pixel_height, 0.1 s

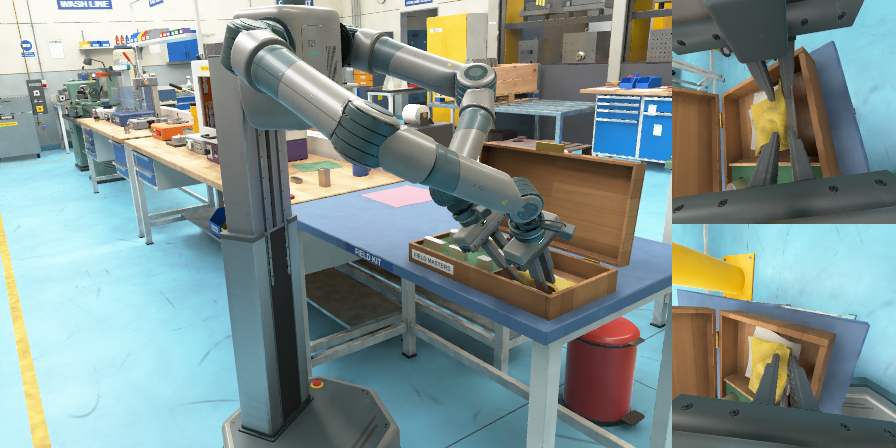R 438 511 1137, 38 85 38, -72 52 -45, 16. L 397 512 1208, 61 79 -5, -72 53 -45, 16. Base. Camera 566, -2 30 96, 100 5 0

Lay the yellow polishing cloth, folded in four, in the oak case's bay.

R544281057500500500500 L516270055 B500500500
